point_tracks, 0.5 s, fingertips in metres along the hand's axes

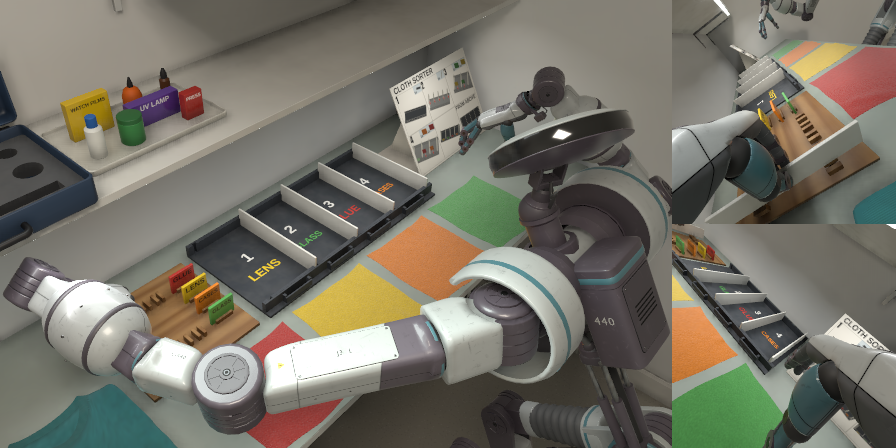R 436 -202 1783, -2 77 63, -93 -24 27, 119, tips 21 -14 152, 30 130 154, 6 130 155. L -472 242 1355, -2 78 63, -67 46 -59, 0, tips 21 -48 153, 29 -68 154, 6 -68 154. Base. Camera 1131, 2 -78 -63
0: (494.8, 115.3, 1.707)
1: (511.8, 157.5, 1.765)
2: (463.3, 147.4, 1.802)
3 thumb: (0.021, -0.014, 0.152)
4 index: (0.030, 0.130, 0.154)
5 middle: (0.006, 0.130, 0.155)
10: (106.4, 295.4, 1.280)
11: (113.9, 336.8, 1.350)
12: (121.9, 331.6, 1.361)
13 thumb: (0.021, -0.048, 0.153)
14 index: (0.029, -0.068, 0.154)
15 middle: (0.006, -0.068, 0.154)
base: (0.000, 0.000, 0.000)

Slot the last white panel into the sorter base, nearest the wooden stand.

0: (495.1, 115.2, 1.707)
1: (512.1, 157.5, 1.765)
2: (463.5, 147.3, 1.802)
10: (119.4, 266.9, 1.271)
11: (126.3, 310.1, 1.341)
12: (134.2, 305.1, 1.353)
13 thumb: (0.024, -0.072, 0.143)
14 index: (0.029, -0.053, 0.148)
15 middle: (0.006, -0.058, 0.150)
